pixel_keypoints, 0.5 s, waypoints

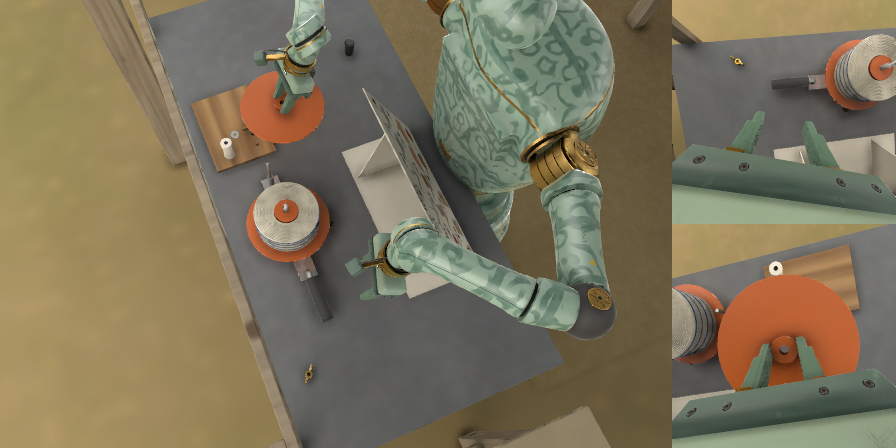R -126 -288 1294, -34 46 82, -41 -86 32, 34. L 59 111 1091, -36 36 86, -6 -93 37, 54. Base. Camera 1276, 2 -36 -93

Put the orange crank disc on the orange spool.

R452299447453370450436356442 L556554500 B500500500
